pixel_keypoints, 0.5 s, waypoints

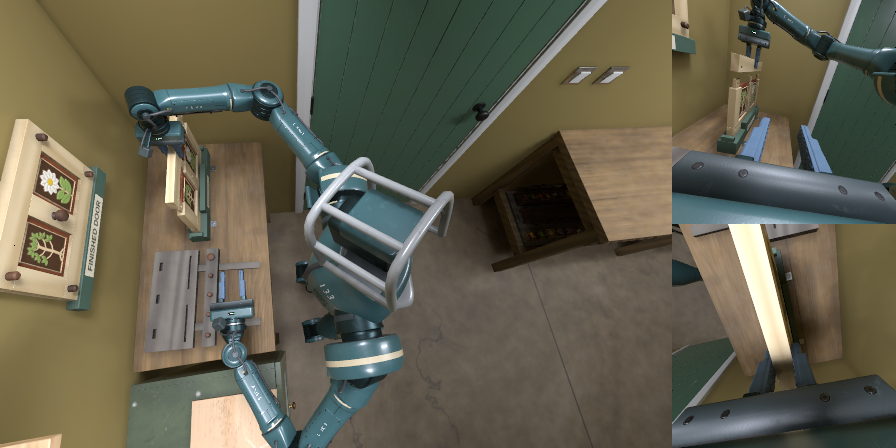R -485 -211 905, -13 35 93, -98 8 -17, 22. L -297 148 863, -13 -94 32, 98 -8 17, 40. Base. Camera 1132, 13 -34 -93

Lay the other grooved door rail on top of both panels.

R323358508345395506334396508 L397640499407574499385577499 B500500500
